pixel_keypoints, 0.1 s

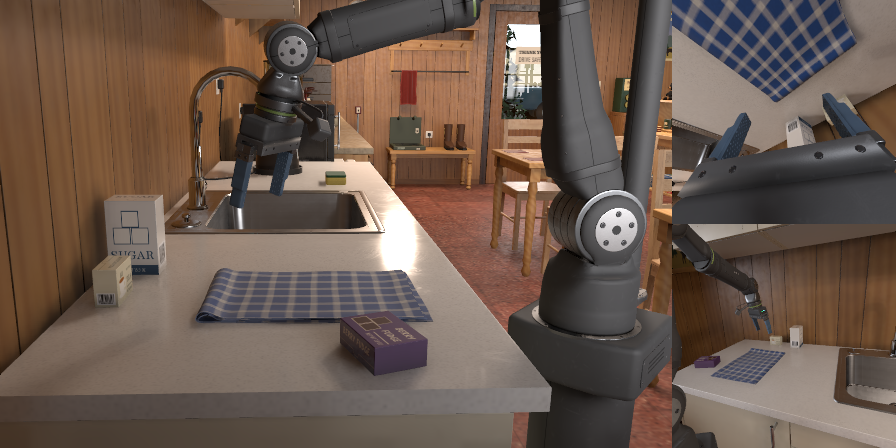R -121 -48 965, -24 91 33, -42 20 -88, 103. Camera 330, 1 -97 -23

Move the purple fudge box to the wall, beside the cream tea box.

R456358454464463458413483462
